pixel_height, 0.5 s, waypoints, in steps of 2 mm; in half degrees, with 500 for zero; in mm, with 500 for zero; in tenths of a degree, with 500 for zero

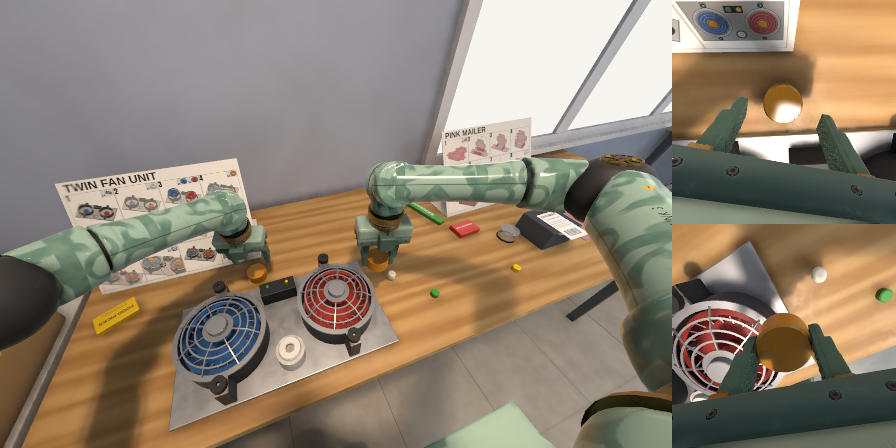R 97 443 362, 0 100 0, 100 0 8, 51. L -227 503 412, -2 98 20, 100 1 8, 74. Base. Camera 1384, 0 67 74, 100 0 0

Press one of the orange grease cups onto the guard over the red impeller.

R337277471500500500490 L251258440 B500500500
